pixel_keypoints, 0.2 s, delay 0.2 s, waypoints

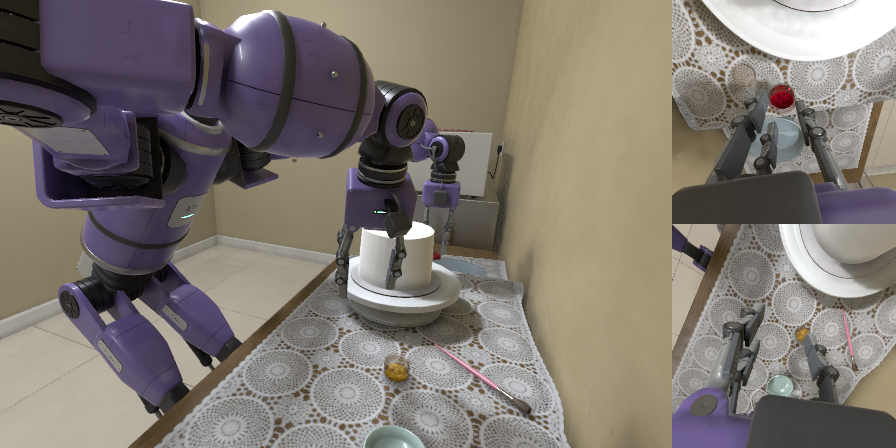R 50 80 530, -6 86 51, 100 7 0, 62. L 271 48 913, -3 96 28, -94 -12 31, 34. Camera 391, 3 -96 -27

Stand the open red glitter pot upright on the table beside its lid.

R570540526536644479590654458 L599494506586555503602559506
